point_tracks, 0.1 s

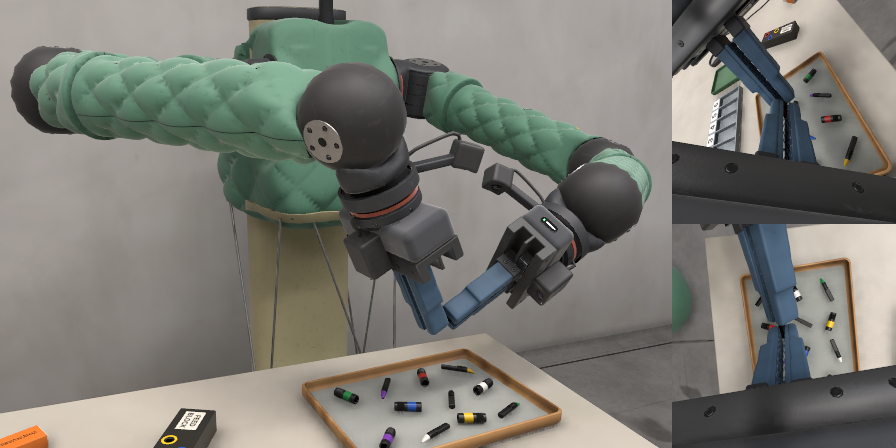R 89 87 598, 37 83 42, 49 21 -85, 4. L 116 85 610, -79 51 -33, -2 52 85, 4. Camera 311, 0 -97 -23
0: (386.9, 208.6, 0.548)
1: (421.2, 311.0, 0.608)
2: (437.2, 319.6, 0.588)
10: (540.3, 245.2, 0.650)
11: (453.3, 315.5, 0.621)
12: (457.9, 305.5, 0.600)

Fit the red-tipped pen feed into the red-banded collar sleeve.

0: (387.6, 208.7, 0.547)
1: (418.5, 309.3, 0.613)
2: (441.8, 321.7, 0.583)
10: (540.2, 245.2, 0.651)
11: (453.7, 314.7, 0.619)
12: (457.5, 306.3, 0.602)
